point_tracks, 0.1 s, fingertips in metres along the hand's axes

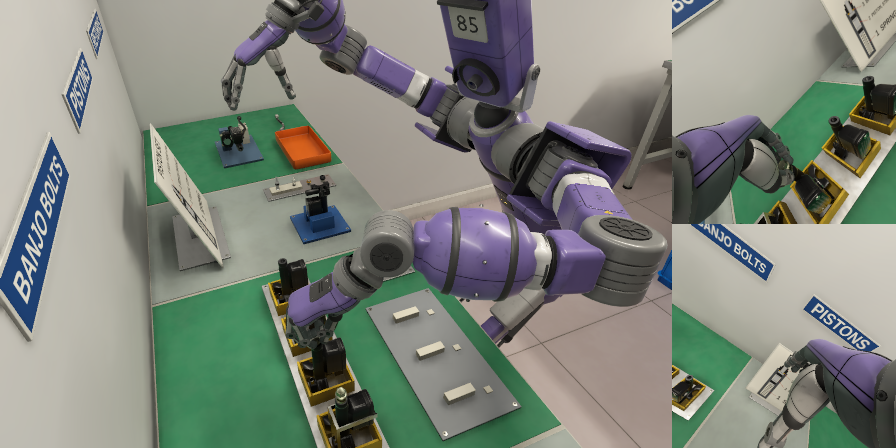R -146 -249 866, 4 80 59, -94 24 -26, 96, tips 15 -12 123, 21 106 124, 4 106 125, -13 107 122. L -29 180 694, 4 81 59, 100 -6 1, 4, tips 15 -38 124, 24 -59 125, 6 -55 124, -10 -42 57. Base. Camera 1491, -4 -80 -59
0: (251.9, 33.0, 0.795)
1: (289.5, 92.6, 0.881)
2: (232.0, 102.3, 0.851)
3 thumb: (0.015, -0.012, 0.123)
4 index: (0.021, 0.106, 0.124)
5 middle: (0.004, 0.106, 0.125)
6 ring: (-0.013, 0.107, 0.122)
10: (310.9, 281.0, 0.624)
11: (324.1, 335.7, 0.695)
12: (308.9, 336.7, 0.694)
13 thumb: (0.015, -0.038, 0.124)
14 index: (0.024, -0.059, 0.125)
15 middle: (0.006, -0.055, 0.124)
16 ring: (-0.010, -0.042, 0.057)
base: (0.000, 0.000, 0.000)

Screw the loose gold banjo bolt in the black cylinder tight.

0: (251.9, 33.0, 0.795)
1: (289.4, 92.6, 0.881)
2: (232.0, 102.2, 0.851)
10: (310.0, 282.5, 0.621)
11: (321.6, 338.8, 0.690)
12: (310.0, 335.4, 0.696)
13 thumb: (0.016, -0.049, 0.120)
14 index: (0.022, -0.051, 0.122)
15 middle: (0.006, -0.052, 0.122)
16 ring: (-0.010, -0.041, 0.057)
